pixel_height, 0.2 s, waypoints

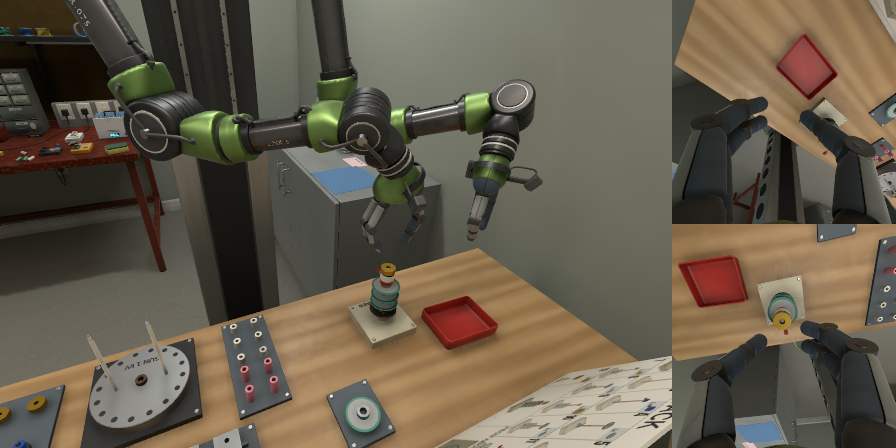R 113 340 519, 0 100 0, -94 0 -33, 37, tips 0 -28 145, 12 26 146, -12 26 146. L 293 341 576, 0 100 0, -51 0 -86, 36, tips 0 27 146, 12 -26 147, -12 -26 147. Base. Camera 561, 1 51 86, 100 -3 0

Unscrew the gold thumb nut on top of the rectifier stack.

R391240221500500500501t500500500i500500500m500500500 L475226220500500500499t500500500i500500500m500500500 B500500500
